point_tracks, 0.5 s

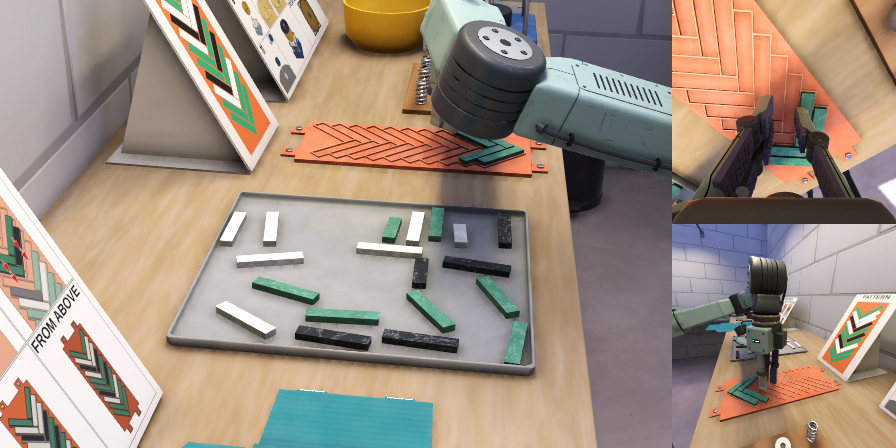R 163 -153 1462, -1 89 46, 76 -29 58, 21. Base. Camera 586, 1 -89 -46
0: (457.6, 28.8, 1.407)
1: (442.0, 116.2, 1.450)
2: (462.7, 109.2, 1.474)
base: (0.000, 0.000, 0.000)

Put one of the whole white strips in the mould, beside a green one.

0: (426.3, 47.2, 1.288)
1: (413.9, 143.2, 1.328)
2: (429.6, 132.8, 1.359)
